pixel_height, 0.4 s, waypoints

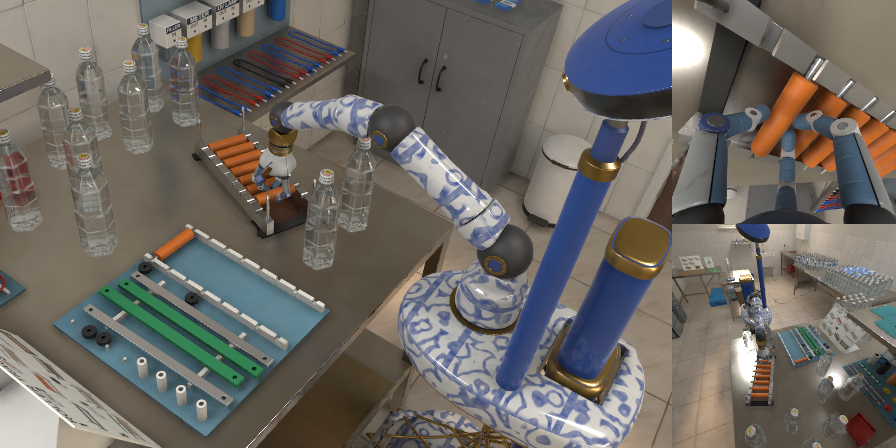R -60 1147 1421, -8 99 12, -56 -14 81, 25, tips 0 -27 146, 12 13 143, -12 13 143. Base. Camera 1200, 6 66 75, 100 -9 0

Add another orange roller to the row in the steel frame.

R272184074500500500524t500495501i516502504m482503504 B500500500
